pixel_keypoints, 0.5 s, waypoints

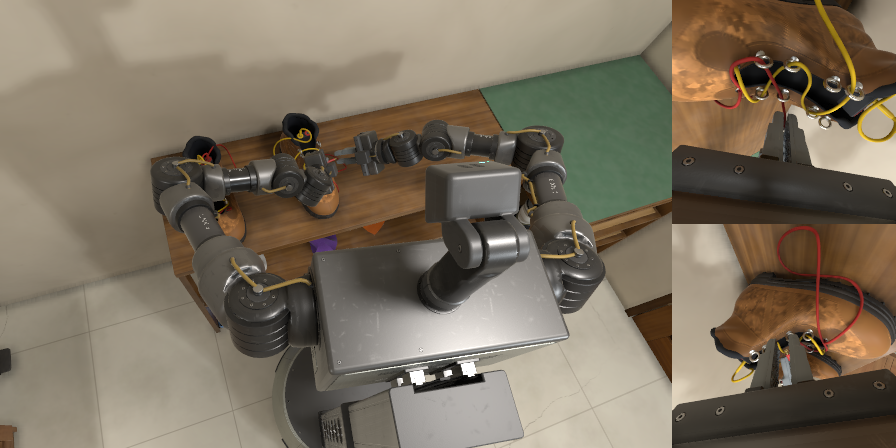R 13 -191 1262, -81 1 59, 27 90 35, 14. L -31 -171 1249, 13 -39 91, -28 -89 -35, 4. Base. Camera 1196, 10 -42 -90

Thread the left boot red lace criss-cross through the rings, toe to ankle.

R536394483497390482500407484 L459433486468409489469417486 B500500501
